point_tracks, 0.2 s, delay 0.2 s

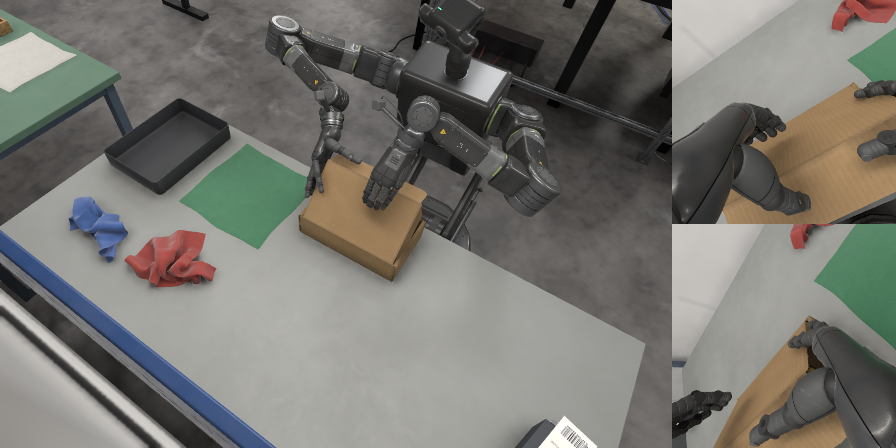R 11 -128 1174, 54 80 -28, -78 60 21, 96, tips 20 -13 123, 18 111 122, 4 154 102, -17 145 97, -38 123 85. L 106 -94 1123, -8 41 91, 56 -74 38, 84, tips 15 2 124, 21 -96 125, 4 -97 125, -12 -97 122, -27 -96 107. Base. Camera 1883, 3 -59 -80
0: (315.0, 140.0, 1.207)
1: (356.5, 160.3, 1.162)
2: (322.1, 187.7, 1.186)
3: (0.020, -0.013, 0.123)
4: (0.018, 0.111, 0.122)
5: (0.004, 0.154, 0.102)
6: (-0.017, 0.145, 0.097)
7: (-0.038, 0.123, 0.085)
10: (386.2, 160.1, 1.014)
11: (387.9, 171.2, 1.143)
12: (366.4, 200.6, 1.103)
13: (0.015, 0.002, 0.124)
14: (0.021, -0.096, 0.125)
15: (0.004, -0.097, 0.125)
16: (-0.012, -0.097, 0.122)
17: (-0.027, -0.096, 0.107)
base: (0.000, 0.000, 0.000)

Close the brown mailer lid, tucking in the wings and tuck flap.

0: (314.7, 140.1, 1.208)
1: (356.1, 160.3, 1.162)
2: (321.7, 187.7, 1.186)
3: (0.020, -0.012, 0.123)
4: (0.026, 0.112, 0.122)
10: (372.0, 162.7, 1.047)
11: (383.6, 177.5, 1.170)
12: (359.1, 204.8, 1.134)
13: (0.015, 0.003, 0.124)
16: (-0.013, -0.098, 0.121)
17: (-0.027, -0.098, 0.106)
